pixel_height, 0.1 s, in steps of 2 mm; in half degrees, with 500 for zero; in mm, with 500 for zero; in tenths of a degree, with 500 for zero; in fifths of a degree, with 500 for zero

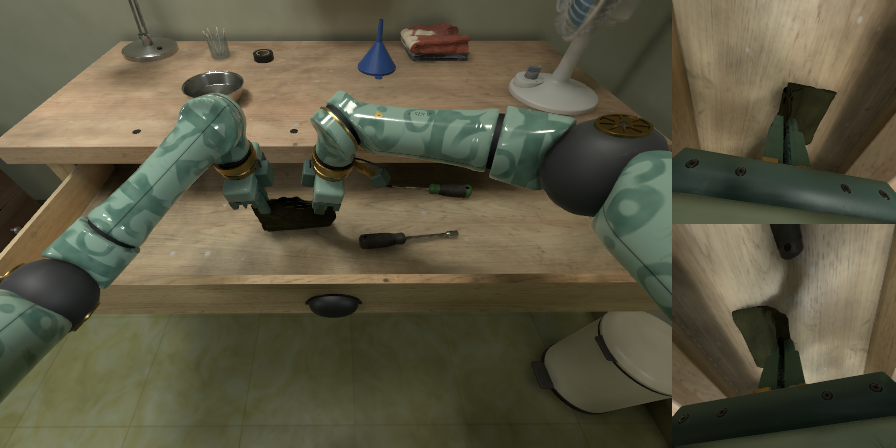R -32 432 408, -20 97 17, -1 17 -99, 4. L -144 432 411, 13 98 17, 0 -17 99, 4. Base. Head 0 50. Camera 1262, 0 77 64, 100 0 0

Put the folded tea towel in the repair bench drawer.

R319212410497500501496 L264211410497500500501 B500500500
